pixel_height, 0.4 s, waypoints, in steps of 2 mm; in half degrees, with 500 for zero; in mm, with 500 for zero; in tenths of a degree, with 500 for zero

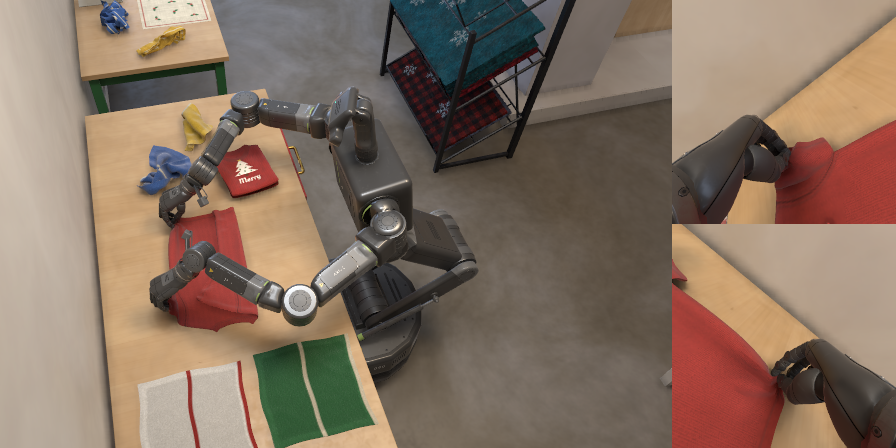R -433 1564 1223, -6 100 -2, -95 -6 -30, 0, tips 18 52 120, 30 58 126, 4 55 124, -12 51 122, -27 52 109. L -404 1545 921, -5 100 -2, 95 5 30, 0, tips 14 -51 119, 17 -57 125, 3 -54 124, -13 -51 121, -28 -52 109. Base. Camera 2383, 5 78 62, 100 -6 0

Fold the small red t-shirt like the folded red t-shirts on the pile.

R177218413496500512501t502522486i490479491m500492496r500500500l499501500 L173291432497500509500t505480488i503521491m502508496r500500500l500500500 B500500500
